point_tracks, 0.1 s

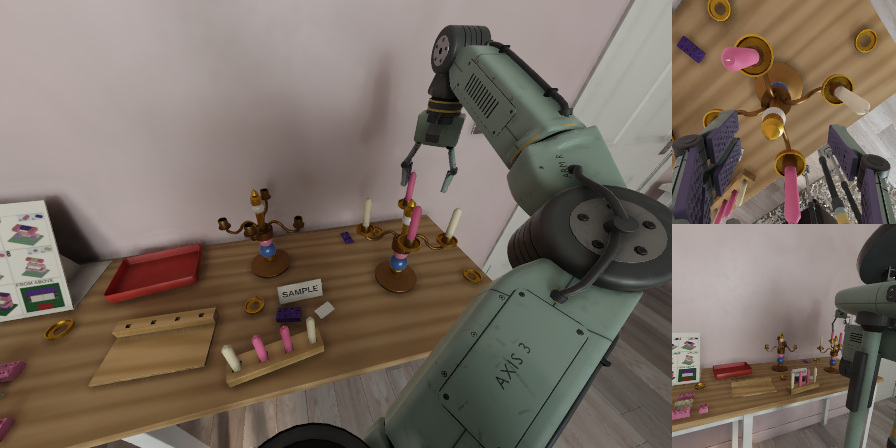R 212 -101 533, 0 80 60, 87 29 -39, 78. Base. Camera 561, 0 -80 -59
0: (438.1, 127.1, 0.462)
1: (403.8, 176.2, 0.552)
2: (446.1, 185.1, 0.514)
base: (0.000, 0.000, 0.000)

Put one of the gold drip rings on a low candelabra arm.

0: (464.5, 129.6, 0.461)
1: (426.0, 178.1, 0.552)
2: (469.8, 187.8, 0.512)
